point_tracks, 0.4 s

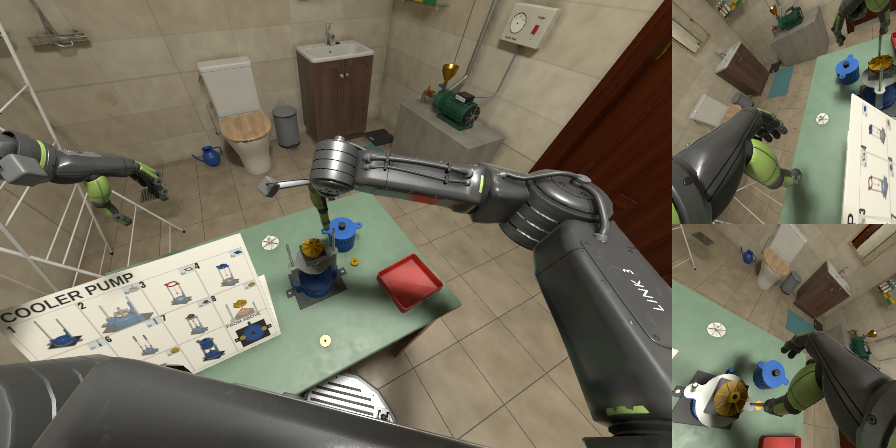R -34 -33 547, 4 63 78, -25 -74 62, 78, tips 15 0 124, 24 94 126, 6 93 125, -10 40 66, -21 39 60. L -376 -35 449, 0 65 76, -43 69 -58, 60, tips 15 -9 125, 21 -85 126, 4 -84 125, -12 -85 122, -27 -87 109. Base. Head 11 50. Camera 662, 0 -64 -77
0: (315.0, 167.9, 0.454)
1: (325.3, 224.7, 0.517)
2: (316.5, 195.3, 0.578)
3: (0.015, 0.000, 0.124)
4: (0.024, 0.094, 0.126)
5: (0.006, 0.093, 0.125)
6: (-0.010, 0.040, 0.066)
7: (-0.021, 0.039, 0.060)
10: (92.7, 150.5, 0.358)
11: (122.4, 219.0, 0.426)
12: (160.1, 192.5, 0.473)
13: (0.015, -0.009, 0.125)
14: (0.021, -0.085, 0.126)
15: (0.004, -0.084, 0.125)
16: (-0.012, -0.085, 0.122)
17: (-0.027, -0.087, 0.109)
base: (0.000, 0.000, 0.000)
head: (0.196, 0.873)

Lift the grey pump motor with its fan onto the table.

0: (298.4, 201.8, 0.440)
1: (319.1, 252.7, 0.506)
2: (304.5, 221.8, 0.564)
6: (-0.010, 0.041, 0.066)
10: (92.5, 150.6, 0.358)
11: (122.2, 219.1, 0.426)
12: (160.1, 192.5, 0.473)
13: (0.015, -0.010, 0.125)
15: (0.004, -0.085, 0.125)
head: (0.194, 0.873)
